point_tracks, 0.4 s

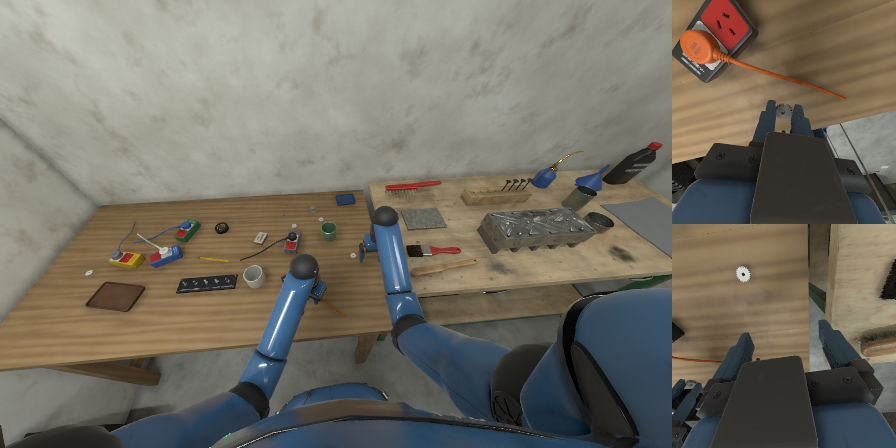R 146 123 848, -1 63 78, 99 -11 10, 94. L -81 255 775, 2 62 79, 92 30 -26, 25. Base. Camera 831, 0 -66 -75
0: (378.5, 237.1, 0.754)
1: (358.7, 257.3, 0.842)
2: (388.0, 253.6, 0.853)
10: (307.8, 282.6, 0.680)
11: (317.5, 299.2, 0.769)
12: (306.0, 294.2, 0.780)
base: (0.000, 0.000, 0.000)

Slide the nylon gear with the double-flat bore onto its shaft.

0: (378.5, 237.2, 0.754)
1: (358.8, 257.4, 0.842)
2: (388.1, 253.7, 0.853)
10: (282.7, 291.2, 0.627)
11: (293.7, 303.4, 0.725)
12: (288.3, 300.9, 0.730)
